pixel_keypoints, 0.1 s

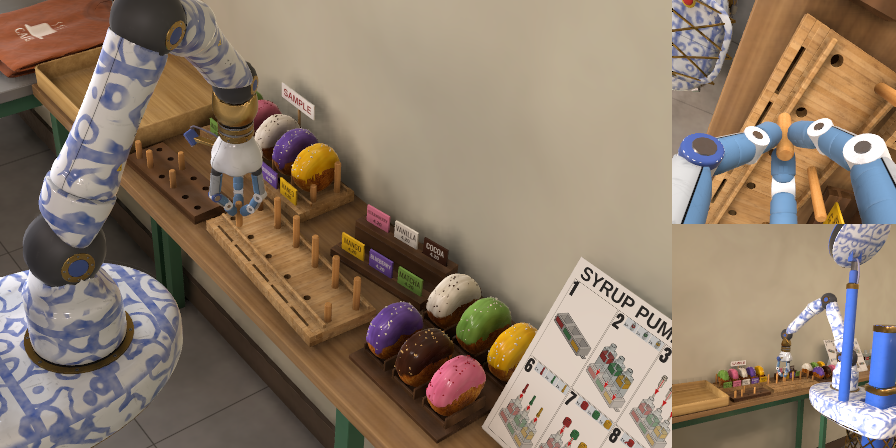R -171 -31 1784, -4 78 62, 84 -32 45, 7, tips 0 -11 146, 10 6 146, -11 6 146. Base. Camera 1170, 3 -79 -61

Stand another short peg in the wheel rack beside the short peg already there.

R419408481416496482426491480t500505498i492496496m507495496 B500500500
